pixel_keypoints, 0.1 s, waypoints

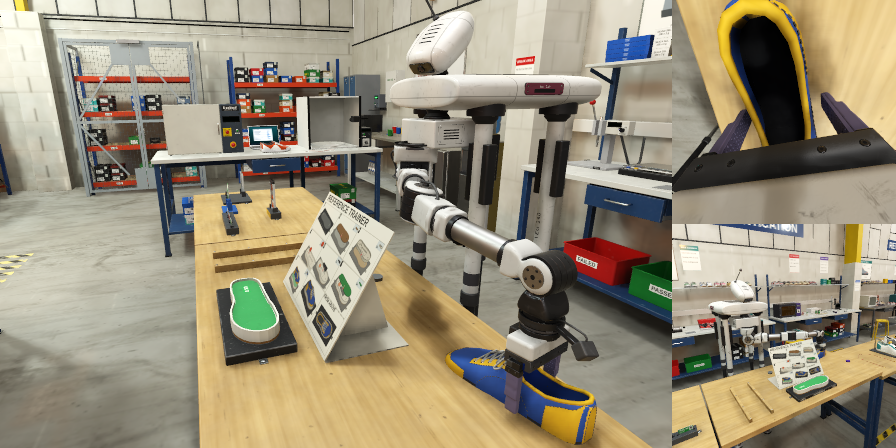R 339 292 726, 1 96 28, -83 17 -53, 98. Base. Camera 513, -1 -96 -28

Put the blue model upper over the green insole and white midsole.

R701656501705736486679760515 B500500500
